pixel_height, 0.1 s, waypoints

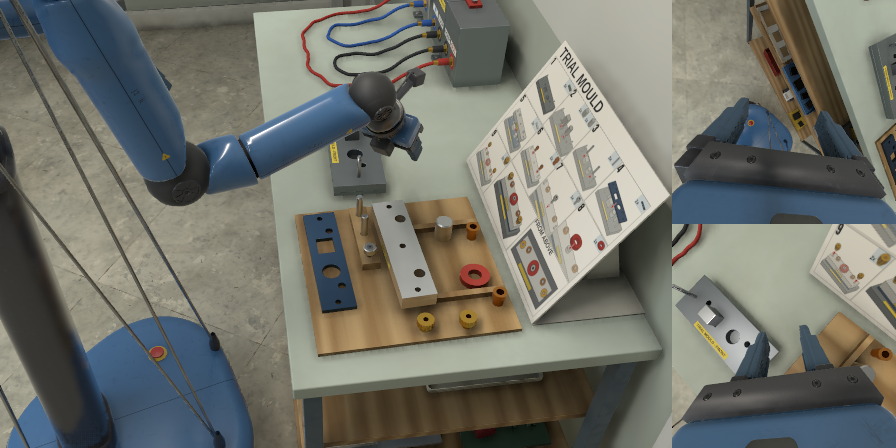R 121 856 1090, 29 82 48, 86 0 -51, 44. L -377 844 1274, 42 87 26, 83 -24 -51, 94. Base. Camera 968, 0 69 72, 100 0 0

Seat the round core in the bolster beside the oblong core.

R429180097506537495500 L145084124 B500500500
